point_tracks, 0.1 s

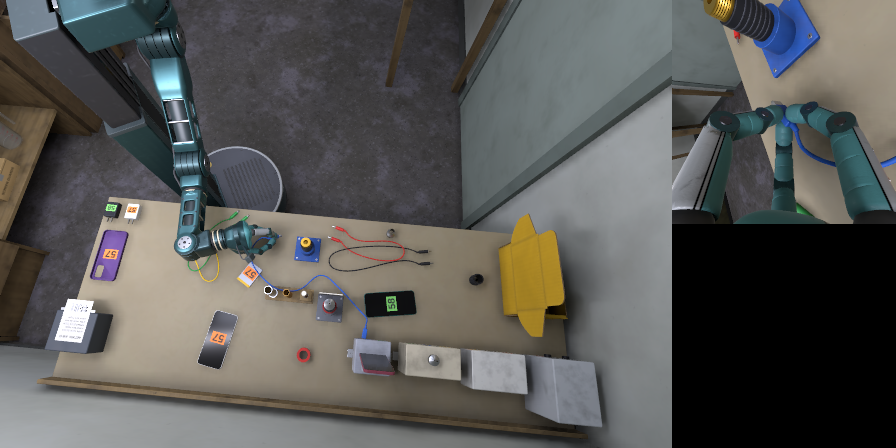R -204 42 1056, 70 2 71, -66 39 64, 5, tips 0 -10 151, 10 6 152, -10 6 151. Base. Camera 1072, 1 -30 -95
0: (236.3, 236.6, 0.971)
1: (273.0, 234.6, 1.048)
2: (268.7, 237.6, 1.064)
3: (0.000, -0.010, 0.151)
4: (0.010, 0.006, 0.152)
5: (-0.010, 0.006, 0.151)
base: (0.000, 0.000, 0.000)

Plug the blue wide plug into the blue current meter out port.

0: (234.6, 235.1, 0.954)
1: (271.6, 233.5, 1.033)
2: (268.1, 235.8, 1.046)
3: (0.000, -0.004, 0.148)
4: (-0.003, 0.000, 0.144)
5: (0.003, 0.000, 0.144)
